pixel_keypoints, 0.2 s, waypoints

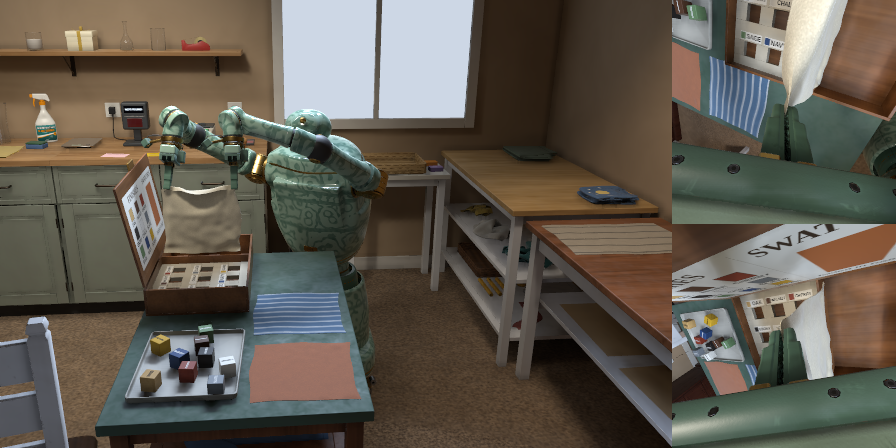R -529 -120 1896, -8 99 -7, -10 6 99, 3. L -321 -121 1913, 3 100 -4, -9 5 100, 2. Base. Camera 834, 1 -94 -33

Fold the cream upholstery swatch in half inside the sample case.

R335386500331441502332442498 L397385500399442498398441502 B500500500
